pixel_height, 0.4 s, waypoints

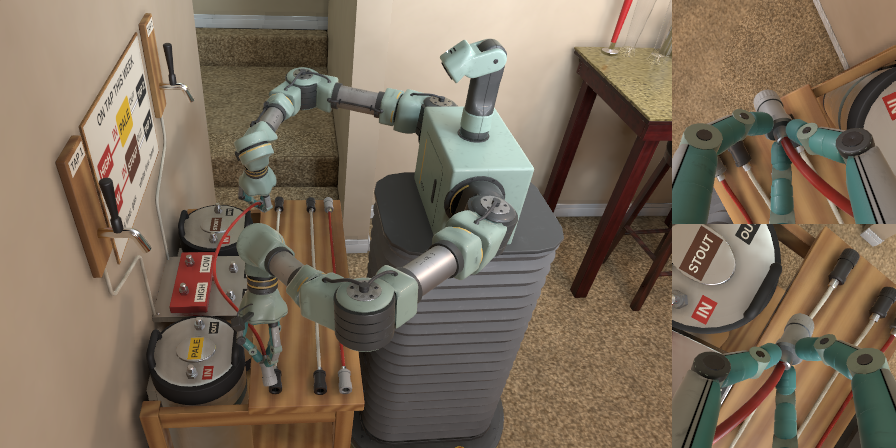R -170 909 1205, -2 94 34, 99 -2 11, 14, tips 0 -11 145, 18 9 145, -11 8 146. L -108 916 702, 2 94 -35, -100 -1 -10, 14, tips 0 11 146, 18 -8 146, -11 -9 146. Base. Camera 1045, 3 63 78, 100 -4 0

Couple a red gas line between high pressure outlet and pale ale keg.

R235217149463522516486t500516491i479490489m520487486 L241355139533473523486t500484491i478511488m520515485 B500500500
